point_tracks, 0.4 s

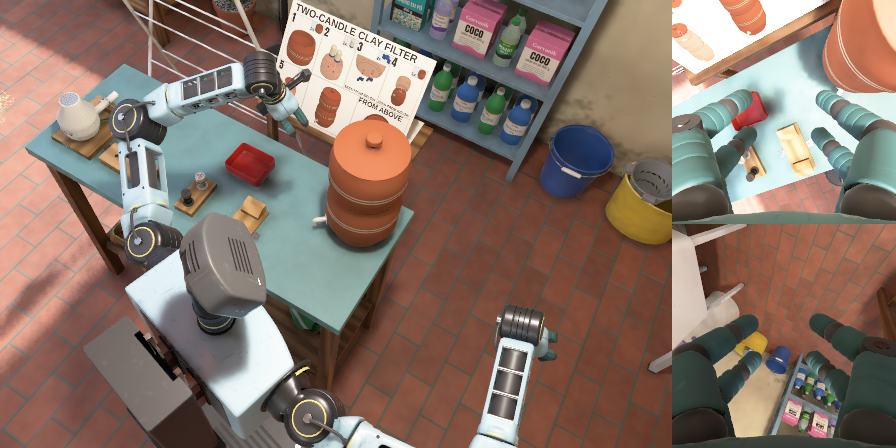R 410 262 1215, 34 37 87, -92 -4 38, 40, tips 18 -28 131, 19 28 131, -19 28 131, -19 -28 131. L -107 -252 1345, 20 21 96, 55 78 -29, 50, tips 19 33 131, 19 -33 131, -19 -33 131, -19 33 131. Base. Camera 2194, 6 -53 -85
0: (524.2, 335.1, 1.111)
1: (542.2, 347.8, 1.204)
2: (512.4, 344.3, 1.227)
3: (0.018, -0.028, 0.131)
4: (0.019, 0.028, 0.131)
5: (-0.019, 0.028, 0.131)
6: (-0.019, -0.028, 0.131)
10: (274.6, 94.5, 1.230)
11: (297.7, 127.3, 1.335)
12: (281.9, 105.6, 1.355)
13: (0.019, 0.033, 0.131)
14: (0.019, -0.033, 0.131)
15: (-0.019, -0.033, 0.131)
16: (-0.019, 0.033, 0.131)
base: (0.000, 0.000, 0.000)

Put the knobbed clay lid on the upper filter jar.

0: (524.2, 335.2, 1.111)
1: (542.4, 347.9, 1.204)
2: (512.4, 344.3, 1.227)
10: (267.6, 96.7, 1.237)
11: (290.8, 128.4, 1.343)
12: (275.2, 106.6, 1.361)
15: (-0.019, -0.033, 0.132)
